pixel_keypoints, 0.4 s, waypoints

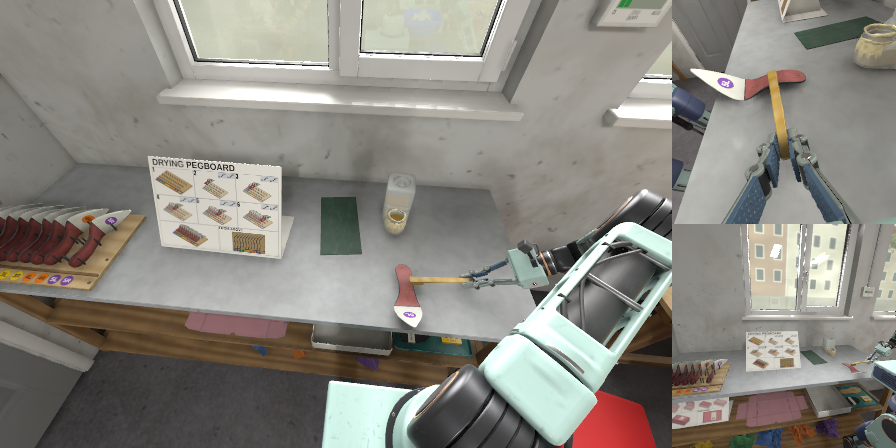R 390 167 808, -79 34 51, 4 -81 59, 13. Base. Head 6 49. Camera 762, 0 -66 -75

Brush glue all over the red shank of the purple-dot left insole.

R662565499618587503616576496 B500500500 E499500
